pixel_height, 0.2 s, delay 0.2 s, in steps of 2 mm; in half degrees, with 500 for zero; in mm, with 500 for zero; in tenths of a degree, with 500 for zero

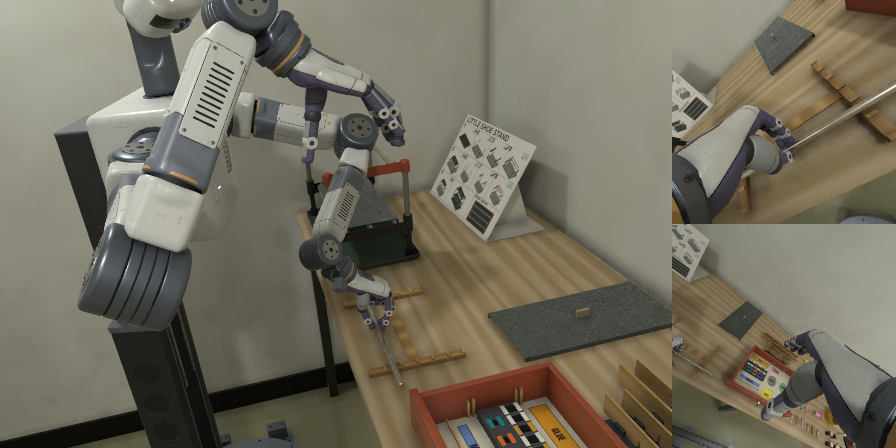R -6 218 713, 6 100 3, 97 -6 24, 96, tips 15 -12 123, 21 106 124, 4 106 125, -13 107 122, -28 104 102. L 10 739 1034, 0 100 0, -98 0 -18, 7, tips 15 -35 124, 24 -57 126, 7 -58 125, -10 -40 61, -21 -39 55. Base. Camera 1572, -5 42 90, 99 11 0

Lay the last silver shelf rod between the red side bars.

R349144677 L374295451499502503493t501489497i499506498m500504499r500499496l500499497 B500500500
